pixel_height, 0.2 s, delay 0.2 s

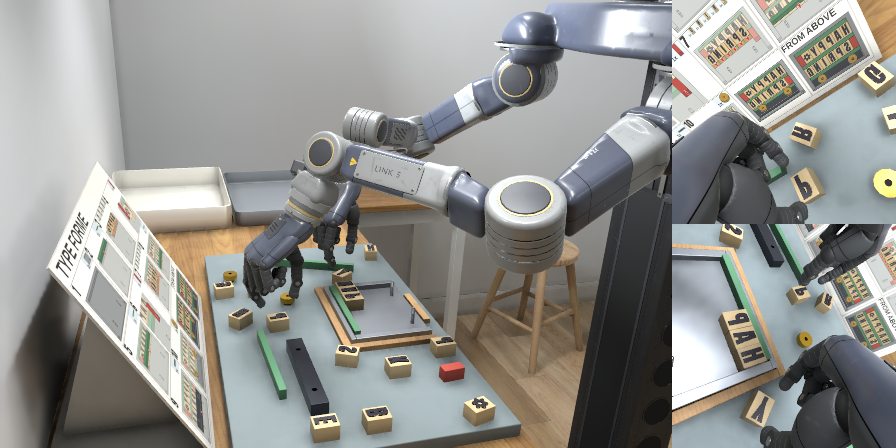R 20 438 1029, 8 99 11, -61 14 -78, 23, tips 15 20 124, 16 74 125, 6 43 74, -10 40 66, -21 39 60. L -82 438 856, 14 99 5, 93 -14 33, 23, tips 15 -20 124, 15 -74 125, 6 -43 74, -10 -40 66, -21 -39 60. Base. Camera 518, 1 35 94, 100 -3 0

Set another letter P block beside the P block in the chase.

R340253079500500500501t500500500m500500500r500500500l501500499 L276296076500499500501t500500500i500500500m500500500r500500500l500500500 B500500500
